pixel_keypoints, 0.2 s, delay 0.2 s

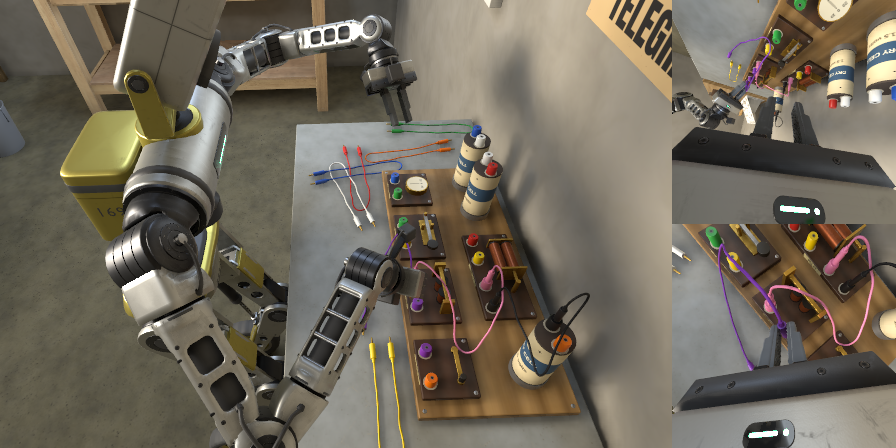R 146 119 854, 45 22 86, 86 16 -49, 10. L 150 -243 989, 29 96 5, 93 -29 23, 24. Base. Camera 845, -2 -66 -75

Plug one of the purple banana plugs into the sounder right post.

R551600502576584491585592496 L549267500
